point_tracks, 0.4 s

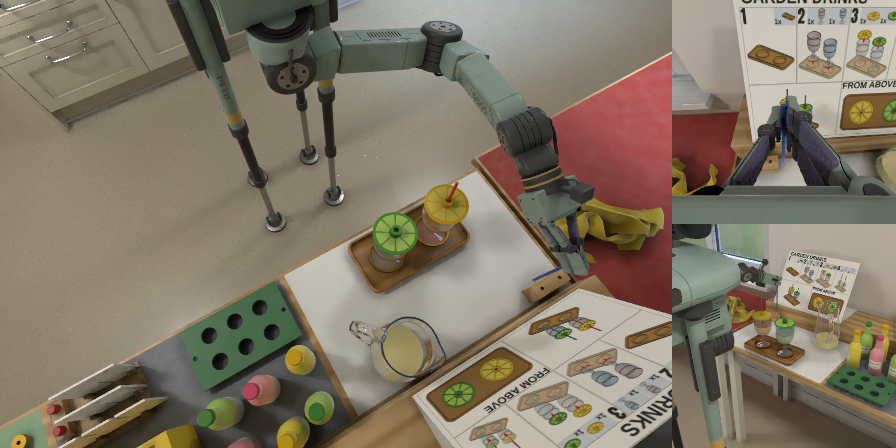R 419 69 671, 40 92 4, -90 40 -15, 4. Base. Camera 905, -1 -37 -93
0: (549.9, 199.1, 0.666)
1: (581.3, 259.7, 0.672)
2: (570.3, 265.3, 0.669)
base: (0.000, 0.000, 0.000)

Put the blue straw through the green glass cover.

0: (514.6, 174.0, 0.644)
1: (537.3, 242.1, 0.646)
2: (526.3, 245.1, 0.644)
